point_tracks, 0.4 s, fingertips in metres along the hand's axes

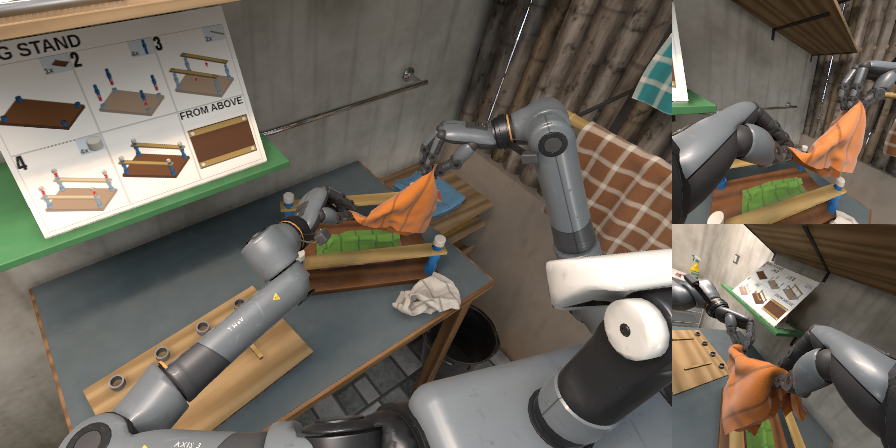R 185 -108 877, -50 64 59, -83 -55 -10, 0, tips 16 37 124, 24 50 125, 6 52 126, -13 48 121. L 26 -22 886, 71 17 68, 12 92 -36, 0, tips 16 -42 124, 24 -56 126, 6 -49 125, -13 -48 121. Base. Camera 1730, 7 -70 -71
0: (469.7, 121.9, 0.806)
1: (432.7, 171.4, 0.878)
2: (424.5, 165.7, 0.876)
3 thumb: (0.016, 0.037, 0.124)
4 index: (0.024, 0.050, 0.125)
5 middle: (0.006, 0.052, 0.126)
6 ring: (-0.013, 0.048, 0.121)
10: (302.4, 199.4, 0.804)
11: (348.8, 216.6, 0.882)
12: (347.4, 207.5, 0.889)
13 thumb: (0.016, -0.042, 0.124)
14 index: (0.024, -0.056, 0.126)
15 middle: (0.006, -0.049, 0.125)
16 ring: (-0.013, -0.048, 0.121)
base: (0.000, 0.000, 0.000)

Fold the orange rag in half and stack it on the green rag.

0: (478.7, 123.1, 0.821)
1: (440.7, 172.5, 0.888)
2: (432.9, 166.3, 0.888)
3 thumb: (0.021, 0.070, 0.109)
4 index: (0.022, 0.031, 0.115)
5 middle: (0.006, 0.039, 0.119)
6 ring: (-0.012, 0.048, 0.120)
10: (316.6, 176.7, 0.771)
11: (350.7, 201.6, 0.866)
12: (349.6, 192.3, 0.873)
13 thumb: (0.021, -0.074, 0.109)
14 index: (0.023, -0.034, 0.117)
15 middle: (0.006, -0.038, 0.120)
